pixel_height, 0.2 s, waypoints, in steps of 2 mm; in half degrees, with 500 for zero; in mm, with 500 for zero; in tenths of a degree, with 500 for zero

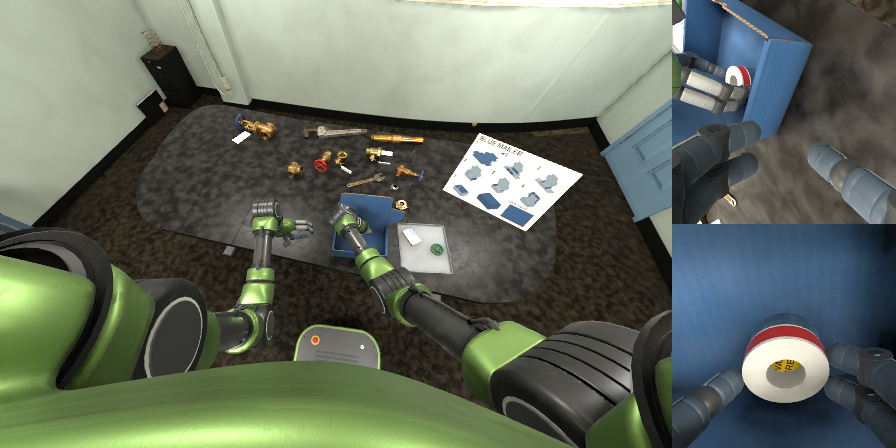R 92 902 478, 3 97 26, -99 0 13, 52, tips 0 -35 145, 12 35 147, -12 33 146. L -118 819 430, 70 69 16, -68 72 -15, 30, tips 0 24 146, 12 -23 147, -12 -24 147. Base. Camera 1695, 0 87 50, 100 0 0

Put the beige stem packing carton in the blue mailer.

R355231397500500500509t500495500i500504500m500505500 L306232438t500500500i500500500m500500500 B500500500
